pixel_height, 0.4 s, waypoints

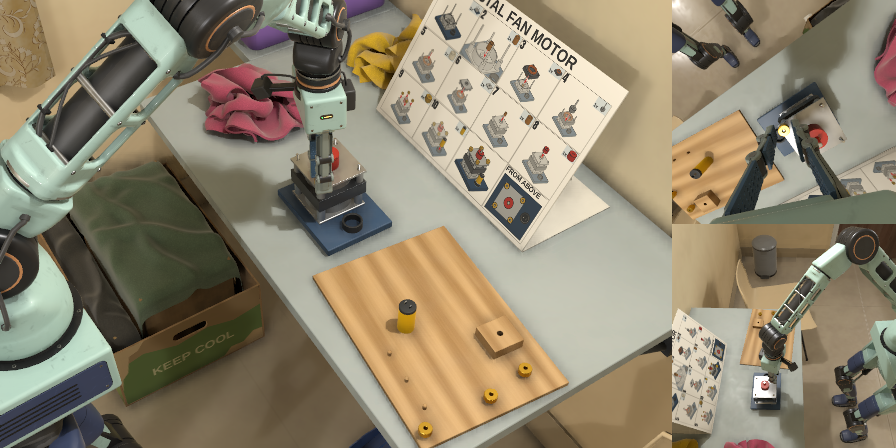R -23 971 1022, 1 100 0, -24 0 97, 28. Base. Camera 1092, 0 73 69, 100 0 0

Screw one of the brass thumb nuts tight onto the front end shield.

R320172121500425501500 B500500500
